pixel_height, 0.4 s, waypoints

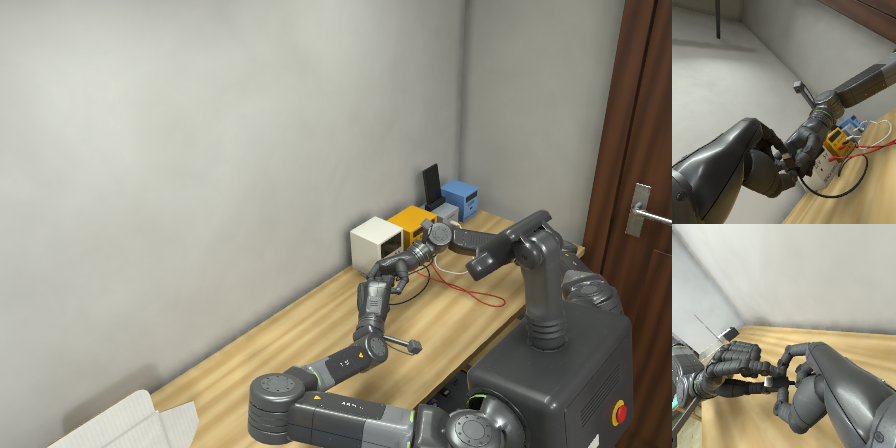R 52 907 1146, -28 41 -87, -95 -1 31, 2, tips 17 33 106, 27 57 108, 7 45 63, -10 43 56, -22 42 51. L 51 889 1140, 10 47 88, -15 88 -45, 15, tips 15 -26 125, 15 -69 125, 7 -43 70, -10 -41 64, -21 -40 58. Base. Camera 1012, -4 52 86, 100 7 0

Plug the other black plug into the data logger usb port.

R386290104502506499498t503508495i494488492m500500500r500500500l501499501 L380289140489494497499t500500500i500501500m500500503r500500502l500501502
